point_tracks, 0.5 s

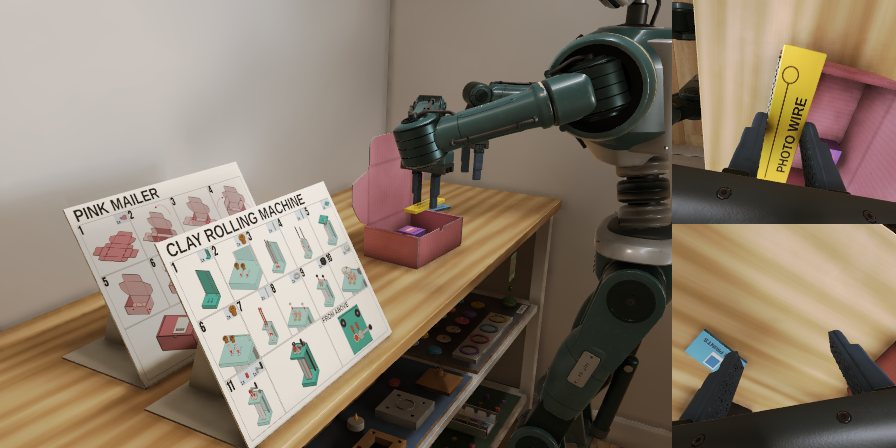R 365 -142 1919, -2 95 30, 17 30 -94, 80. L 203 -51 1609, -1 96 28, -81 -18 57, 31. Base. Camera 570, 2 -95 -30
0: (473.1, 126.6, 1.883)
1: (463.4, 166.5, 1.966)
2: (476.3, 174.9, 1.872)
10: (426.7, 148.4, 1.575)
11: (414.5, 198.8, 1.623)
12: (434.1, 202.3, 1.595)
base: (0.000, 0.000, 0.000)

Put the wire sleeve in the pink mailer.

0: (445.8, 136.9, 2.002)
1: (431.1, 174.6, 2.076)
2: (455.2, 181.8, 1.999)
10: (419.5, 159.0, 1.636)
11: (408.1, 207.1, 1.685)
12: (426.0, 210.7, 1.658)
